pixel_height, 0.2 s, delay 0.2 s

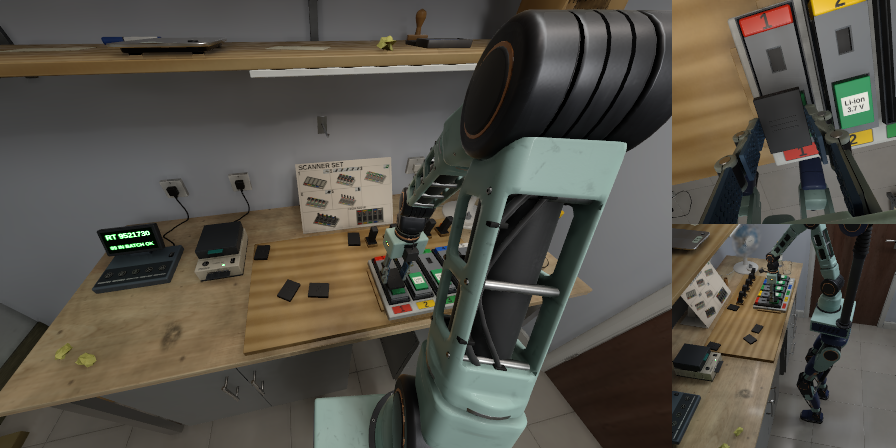R 180 583 414, -1 100 1, 98 1 19, 49. Base. Camera 703, 0 67 75, 100 0 0

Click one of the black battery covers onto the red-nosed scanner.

R396276117499500499489 B500500500
